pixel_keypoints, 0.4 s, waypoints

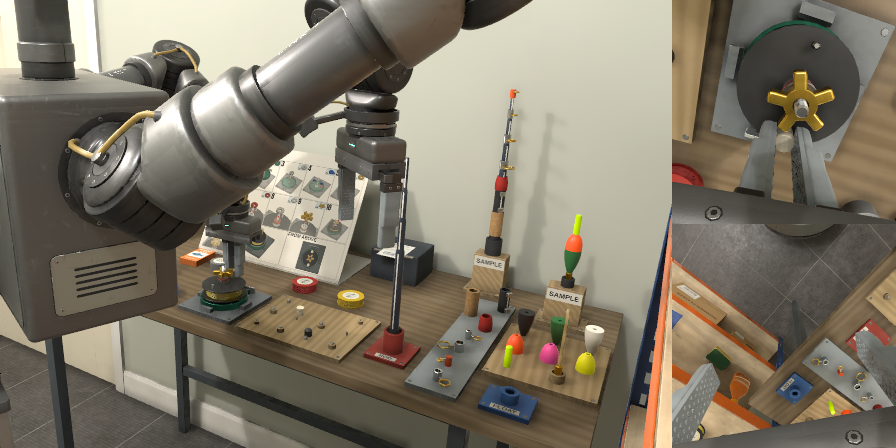R 38 0 802, -4 95 30, -40 -30 87, 110. L -217 98 1291, -3 95 31, -90 -16 41, 14. Camera 561, 4 -95 -31

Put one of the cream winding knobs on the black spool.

R533365500551523500508479500 L397488501389564503408571499
